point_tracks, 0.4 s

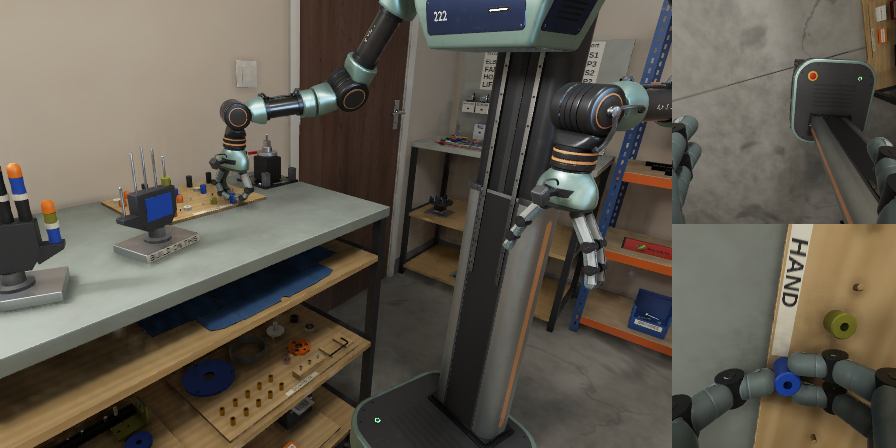R -288 -68 1140, -12 91 40, -88 -28 37, 8, tips 0 -14 129, 12 11 131, -12 12 130. L 345 55 660, -4 93 36, -52 -32 79, 126, tips 0 75 145, 12 -74 147, -12 -74 147. Base. Camera 1226, 4 -93 -36
0: (233.2, 156.9, 1.092)
1: (236.1, 199.9, 1.135)
2: (228.3, 197.4, 1.145)
3: (0.000, -0.014, 0.129)
4: (0.012, 0.011, 0.131)
5: (-0.012, 0.012, 0.130)
10: (565.9, 185.6, 0.617)
11: (509.4, 240.9, 0.718)
12: (594.2, 276.4, 0.602)
13: (0.000, 0.075, 0.145)
14: (0.012, -0.074, 0.147)
15: (-0.012, -0.074, 0.147)
base: (0.000, 0.000, 0.000)

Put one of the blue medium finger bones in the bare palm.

0: (232.5, 151.7, 1.086)
1: (234.4, 194.8, 1.130)
2: (228.7, 193.0, 1.138)
3: (0.000, -0.007, 0.126)
4: (0.012, 0.004, 0.128)
5: (-0.012, 0.006, 0.128)
10: (565.9, 185.6, 0.617)
11: (509.4, 240.8, 0.718)
12: (594.2, 276.4, 0.602)
